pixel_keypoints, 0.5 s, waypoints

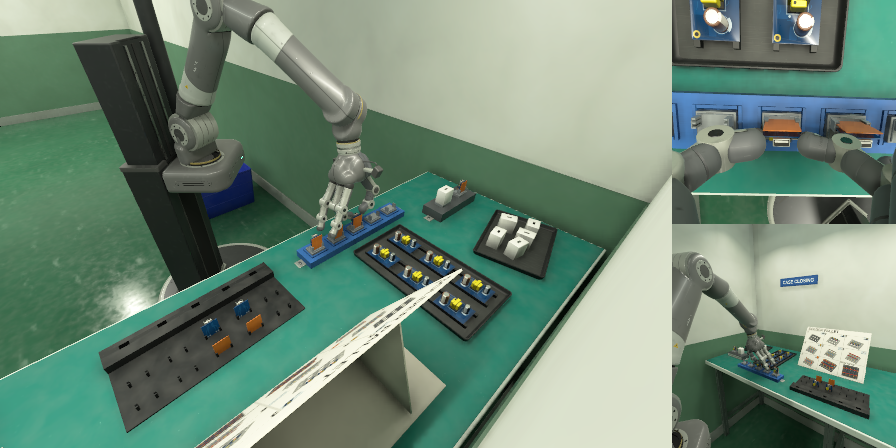R 55 -26 844, 12 88 45, -78 37 -51, 24, tips 0 -27 158, 30 106 171, 0 21 161, -30 100 174. Base. Camera 564, 0 -80 -61

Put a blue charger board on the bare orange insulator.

R514423499526479502512489497t500497500i500501500m500503500r500500500
